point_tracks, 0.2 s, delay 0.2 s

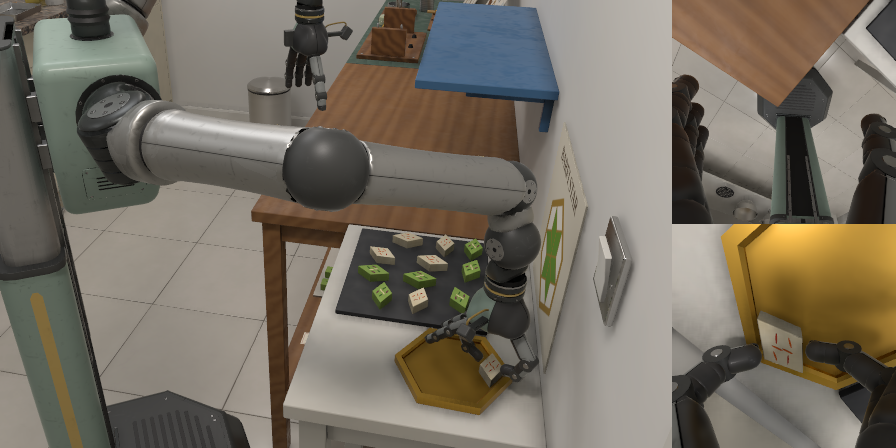R 245 226 1017, -1 86 51, -72 -36 59, 33, tips 0 -26 129, 23 103 129, 0 24 131, -23 103 129. L -57 -285 1373, -2 85 52, 37 49 -79, 126, tips 0 76 145, 23 -74 147, 0 -74 147, -23 -74 147. Base. Camera 741, 2 -86 -52
0: (500.1, 305.1, 0.956)
1: (504.3, 373.5, 1.002)
2: (475.5, 357.4, 1.033)
3: (0.000, -0.026, 0.129)
4: (0.023, 0.103, 0.129)
5: (0.000, 0.024, 0.131)
6: (-0.023, 0.103, 0.129)
10: (308.6, 33.4, 1.311)
11: (320.4, 101.5, 1.315)
12: (297.6, 79.2, 1.431)
13: (0.000, 0.076, 0.145)
14: (0.023, -0.074, 0.147)
15: (0.000, -0.074, 0.147)
16: (-0.023, -0.074, 0.147)
base: (0.000, 0.000, 0.000)

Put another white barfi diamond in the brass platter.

0: (491.2, 285.4, 0.965)
1: (496.9, 352.6, 1.014)
2: (466.1, 339.7, 1.040)
4: (0.023, 0.102, 0.130)
5: (0.000, 0.023, 0.131)
6: (-0.023, 0.102, 0.130)
10: (308.6, 33.4, 1.311)
11: (320.4, 101.4, 1.315)
12: (297.7, 79.3, 1.431)
